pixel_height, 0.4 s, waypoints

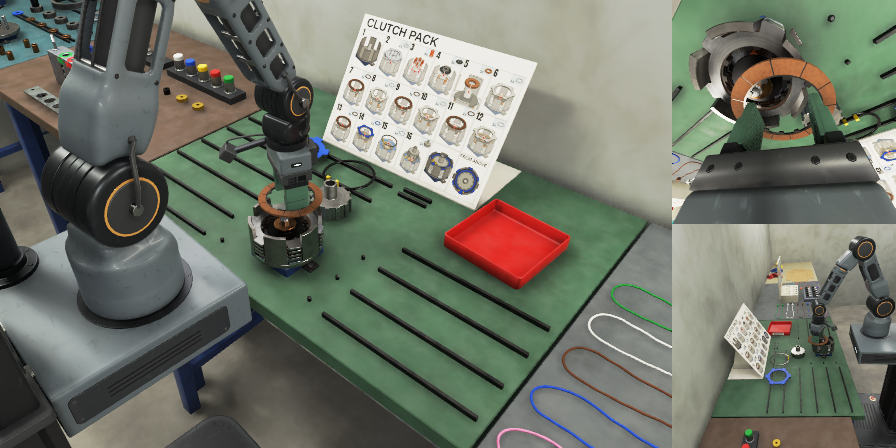R -85 594 841, 0 100 0, -35 0 94, 57. Base. Camera 703, 0 62 78, 100 1 0

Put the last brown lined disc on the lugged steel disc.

R290191110500501500506 B461501467
